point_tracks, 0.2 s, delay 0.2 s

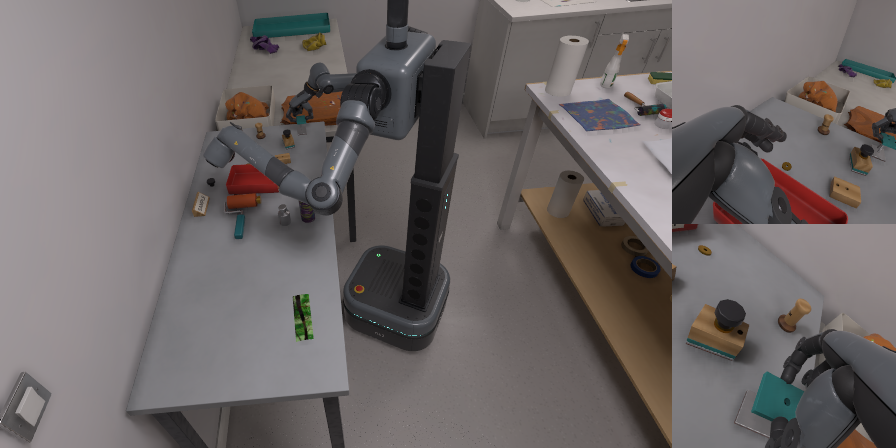R -152 -449 1829, 8 72 69, -100 5 7, 21, tips 17 21 108, 26 71 109, 6 45 63, -14 42 56. L -316 -253 1457, 53 8 84, 75 43 -51, 96, tips 17 13 122, 29 -106 123, 6 -107 125, -18 -107 121. Base. Camera 1873, -6 -72 -69
0: (296.0, 93.9, 1.746)
1: (304.7, 119.3, 1.828)
2: (295.4, 119.9, 1.830)
3: (0.017, 0.021, 0.108)
4: (0.026, 0.071, 0.109)
5: (0.006, 0.045, 0.063)
6: (-0.014, 0.042, 0.056)
10: (217.1, 141.6, 1.355)
11: (254.6, 155.8, 1.427)
12: (233.2, 144.4, 1.486)
13: (0.017, 0.013, 0.122)
14: (0.029, -0.106, 0.123)
15: (0.006, -0.107, 0.125)
16: (-0.018, -0.107, 0.121)
base: (0.000, 0.000, 0.000)

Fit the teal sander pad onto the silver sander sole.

0: (295.6, 93.9, 1.749)
1: (302.7, 119.5, 1.830)
2: (296.8, 119.9, 1.832)
3: (0.019, 0.033, 0.104)
4: (0.025, 0.059, 0.105)
6: (-0.013, 0.043, 0.056)
14: (0.029, -0.106, 0.124)
